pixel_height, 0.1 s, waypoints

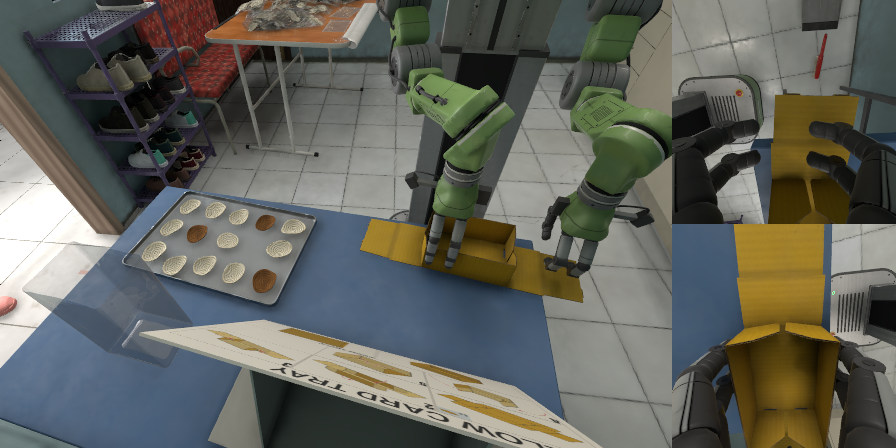R 190 508 434, 0 100 0, 33 0 94, 104, tips 18 -61 149, 18 59 150, -18 59 150, -18 -60 150. L 402 533 399, -1 100 1, -33 0 -94, 48, tips 18 32 130, 18 -32 131, -18 -33 131, -18 33 130. Base. Camera 555, -4 73 68, 100 5 0

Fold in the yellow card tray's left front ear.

R444233053500499499486t500502501i500494501m500492502r500508502 L583267024500500499499t500500500i500500500m500500500r500500500 B500500500
